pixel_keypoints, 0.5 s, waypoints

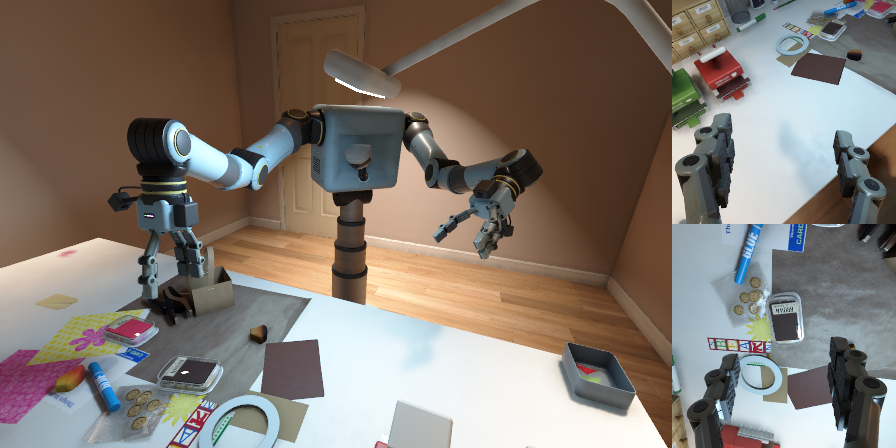R -276 99 508, -4 98 22, 21 -20 96, 76. L 235 38 587, -69 67 -26, -48 -16 86, 84. Camera 448, 1 -94 -33

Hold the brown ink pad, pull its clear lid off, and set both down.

R343578578 L643545560593593560633620569
